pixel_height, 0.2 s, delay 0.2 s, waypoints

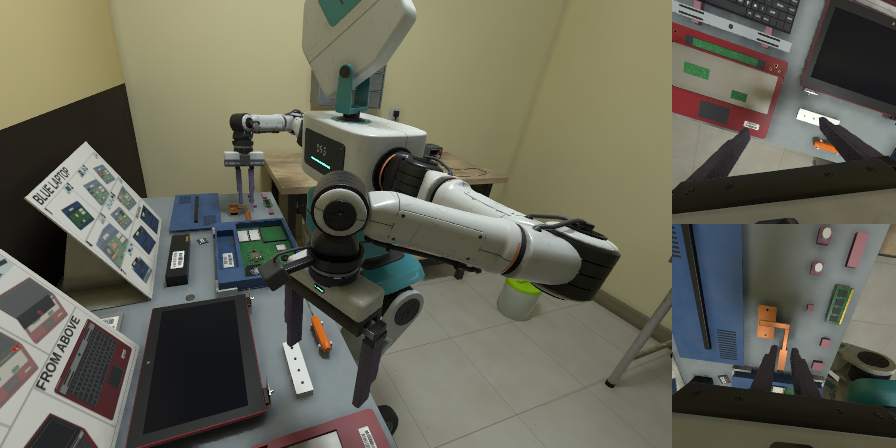R -279 447 1031, 7 98 -20, 94 1 35, 25. L 17 394 325, 0 100 0, -73 0 68, 128. Base. Camera 512, 4 45 89, 100 -9 0

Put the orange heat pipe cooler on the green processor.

R246202051503500500499 L324362117500500500500
